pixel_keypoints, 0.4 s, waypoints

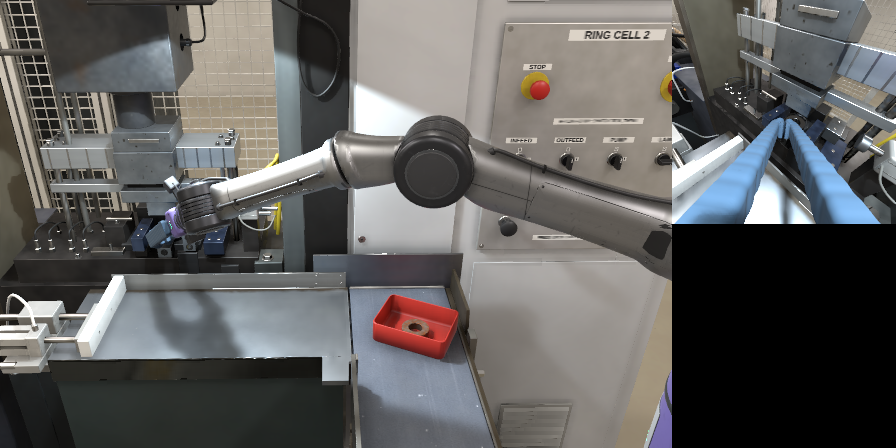R -426 30 1454, -45 15 88, 81 -35 47, 0. Camera 833, 0 -88 -47

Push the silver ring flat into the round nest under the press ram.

R336502508322514508330510508
